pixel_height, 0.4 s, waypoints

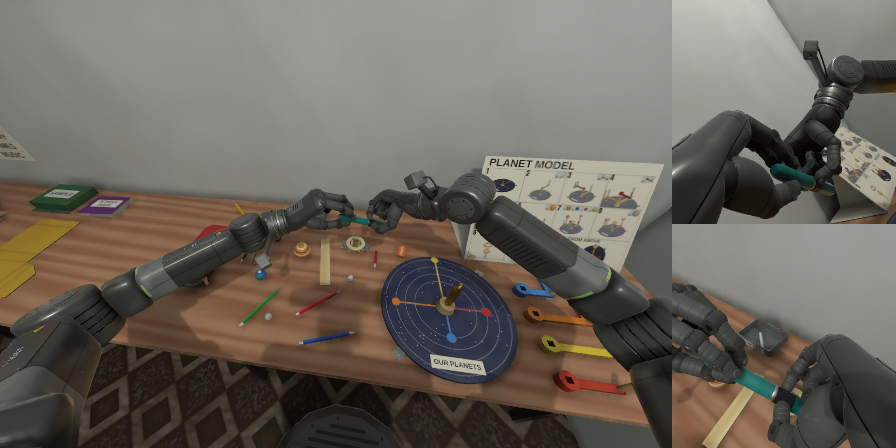R 76 386 388, -59 81 -8, -19 -3 98, 4, tips 17 33 107, 18 59 109, 7 45 63, -10 43 56, -21 42 51. L 21 352 378, 88 45 17, -42 89 -17, 7, tips 15 -35 124, 24 -57 125, 6 -56 125, -10 -43 56, -22 -42 51. Head 9 38. Camera 555, -1 70 71, 100 2 0

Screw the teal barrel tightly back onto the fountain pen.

R369224169500500500496t503524483i506477481m500500500r500500500l500500500 L347217203590547516493t501489497i498508498m500502499r500500500l501500500
